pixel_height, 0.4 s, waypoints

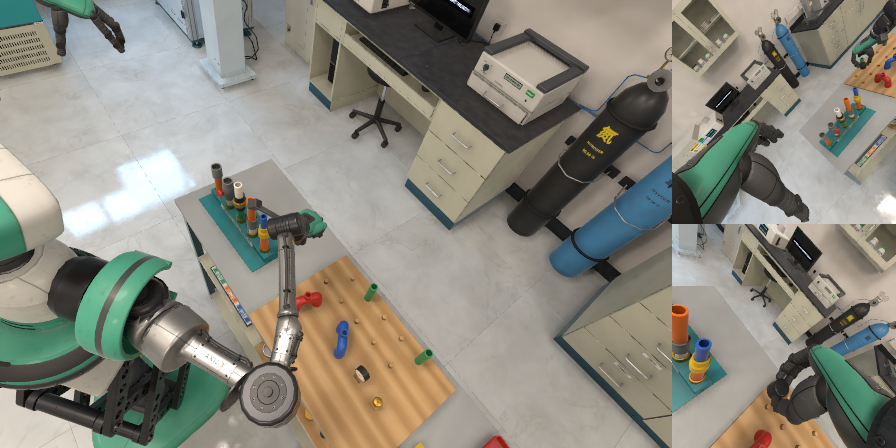R 36 860 539, 1 100 1, 53 -1 85, 21, tips 15 29 124, 23 65 125, 7 64 125, -10 43 56, -22 42 51. L -474 546 795, 0 100 0, -92 0 -38, 96, tips 15 12 123, 21 -106 124, 4 -106 125, -13 -107 122, -28 -104 102. Base. Camera 1111, 12 82 56, 99 -15 0

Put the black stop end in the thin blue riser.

R275213269499448500485t501511497i499495498m500495498r500499500l500500500 L090048565
